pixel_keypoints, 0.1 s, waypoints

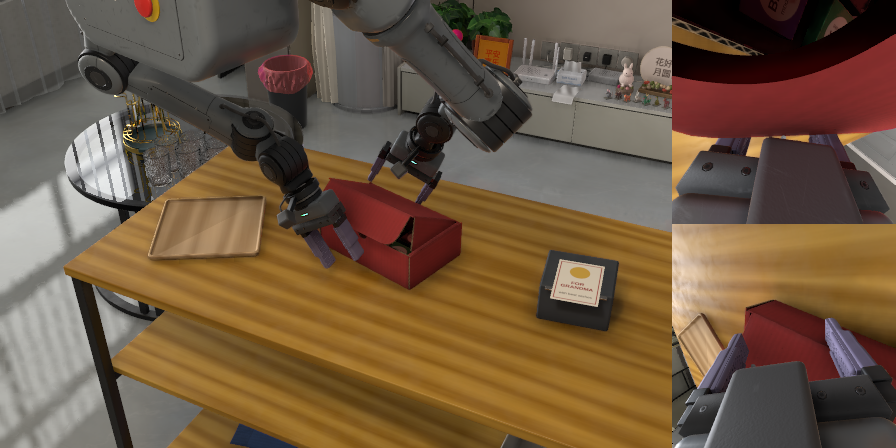R 121 -74 1642, -31 54 78, 86 51 -1, 94. L 11 58 1533, 51 82 26, 71 -23 -66, 64. Base. Camera 933, -4 -84 -54

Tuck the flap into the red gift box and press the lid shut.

R583388500535421500584464500 L476463504523536505493549502 B500500500
